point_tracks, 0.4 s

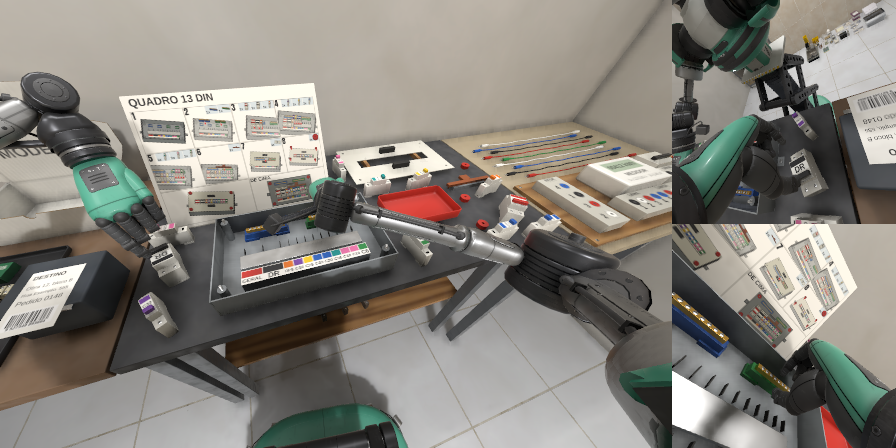R -25 -29 549, 11 42 90, -29 -86 43, 10, tips 15 29 124, 15 65 125, 7 44 73, -10 41 64, -22 39 59. L -345 29 395, -2 69 72, -66 -55 51, 34, tips 15 -13 124, 15 -80 126, 6 -43 74, -10 -40 66, -21 -39 60. Base. Head -9 38. Camera 425, 2 -70 -72
0: (316.0, 182.8, 0.441)
1: (326.6, 216.4, 0.543)
2: (323.3, 206.2, 0.555)
3: (0.015, 0.029, 0.124)
4: (0.015, 0.065, 0.125)
5: (0.007, 0.044, 0.073)
6: (-0.010, 0.041, 0.064)
7: (-0.022, 0.039, 0.059)
10: (86.6, 183.9, 0.309)
11: (136.3, 230.8, 0.409)
12: (143.0, 248.8, 0.382)
13: (0.015, -0.013, 0.124)
14: (0.015, -0.080, 0.126)
15: (0.006, -0.043, 0.074)
16: (-0.010, -0.040, 0.066)
17: (-0.021, -0.039, 0.060)
base: (0.000, 0.000, 0.000)
head: (-0.155, 0.665)

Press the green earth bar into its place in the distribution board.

0: (330.4, 185.5, 0.444)
1: (328.3, 221.0, 0.543)
2: (325.1, 210.7, 0.556)
3: (0.014, 0.030, 0.124)
5: (0.006, 0.044, 0.074)
6: (-0.010, 0.040, 0.065)
7: (-0.022, 0.039, 0.060)
10: (86.8, 183.9, 0.308)
11: (136.3, 230.6, 0.409)
12: (143.1, 248.9, 0.381)
13: (0.015, -0.012, 0.125)
14: (0.015, -0.081, 0.126)
15: (0.006, -0.044, 0.075)
16: (-0.010, -0.040, 0.065)
17: (-0.021, -0.039, 0.059)
head: (-0.154, 0.664)
